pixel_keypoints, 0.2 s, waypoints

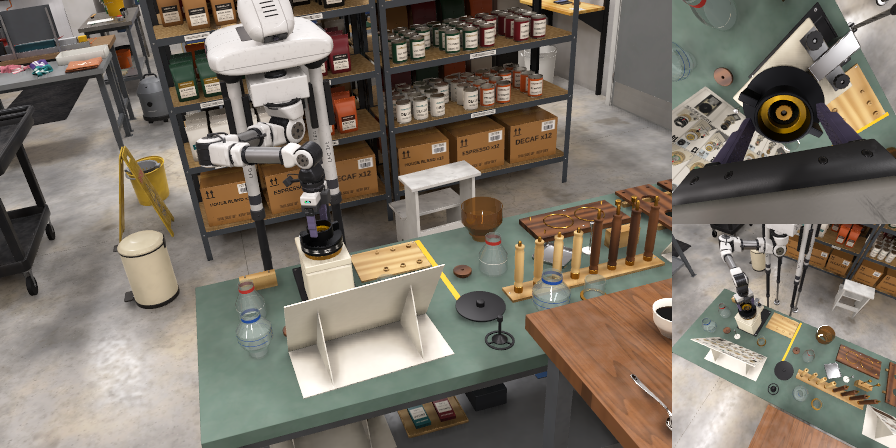R -51 2 1775, 12 87 49, 28 -50 82, 87. Base. Camera 1117, -12 -87 -48

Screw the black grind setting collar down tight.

R476446500478509509485492491 B500500500
